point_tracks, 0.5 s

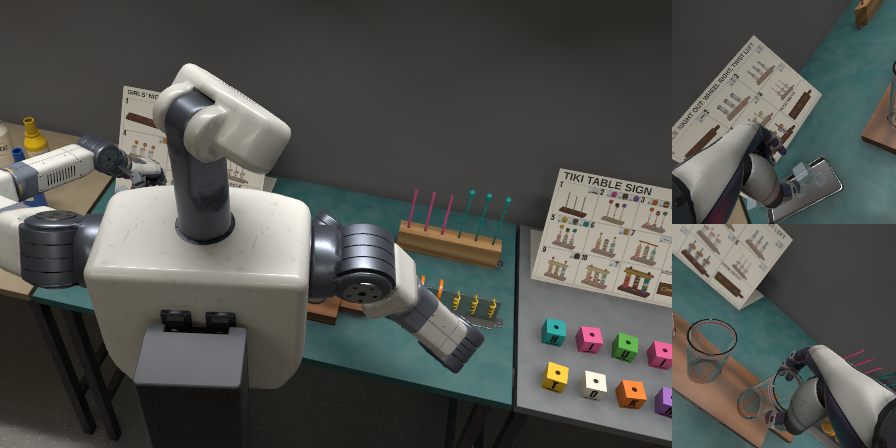R -42 80 1494, -7 70 71, 12 -70 70, 51, tips 15 10 125, 24 76 125, 6 77 125, -10 43 56, -22 41 51. L -459 -66 1606, -7 70 71, -61 53 -59, 27, tips 15 -18 124, 15 -76 126, 6 -43 75, -10 -40 66, -21 -39 59. Base. Camera 1281, 7 -70 -71
0: (319.8, 221.1, 1.409)
1: (314.6, 269.1, 1.469)
2: (319.0, 246.4, 1.519)
3: (0.015, 0.010, 0.125)
4: (0.024, 0.076, 0.125)
5: (0.006, 0.077, 0.125)
6: (-0.010, 0.043, 0.056)
7: (-0.022, 0.041, 0.051)
10: (143.4, 159.3, 1.521)
11: (142.7, 201.4, 1.592)
12: (157.3, 191.9, 1.620)
13: (0.015, -0.018, 0.124)
14: (0.015, -0.076, 0.126)
15: (0.006, -0.043, 0.075)
16: (-0.010, -0.040, 0.066)
17: (-0.021, -0.039, 0.059)
base: (0.000, 0.000, 0.000)

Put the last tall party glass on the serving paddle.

0: (319.2, 225.1, 1.417)
1: (314.4, 270.2, 1.483)
2: (317.9, 252.3, 1.522)
3: (0.016, 0.029, 0.122)
4: (0.023, 0.065, 0.123)
5: (0.006, 0.069, 0.123)
10: (143.4, 159.3, 1.521)
11: (142.7, 201.4, 1.592)
12: (157.2, 191.9, 1.620)
13: (0.015, -0.018, 0.125)
15: (0.006, -0.043, 0.074)
17: (-0.021, -0.039, 0.060)
